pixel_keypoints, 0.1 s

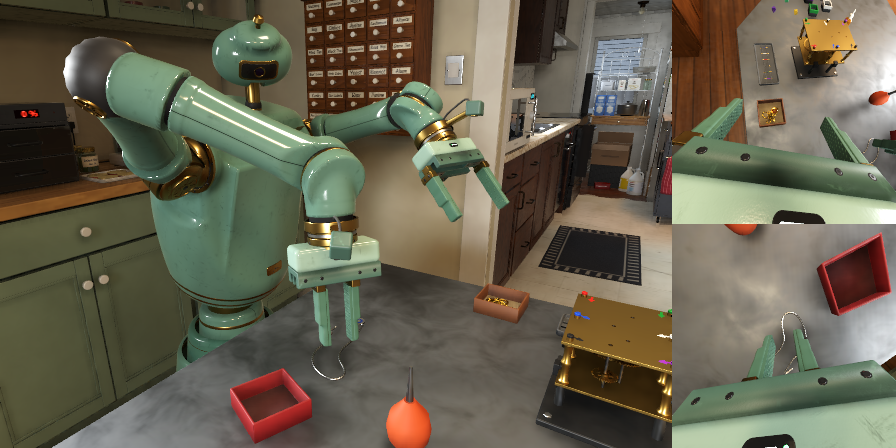R 4 142 573, 6 99 15, -94 11 -33, 27. L 229 -29 703, 42 84 -33, -81 19 -55, 110. Camera 356, -2 -95 -30

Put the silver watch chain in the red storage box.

R501548505523675504491686505 L603385500
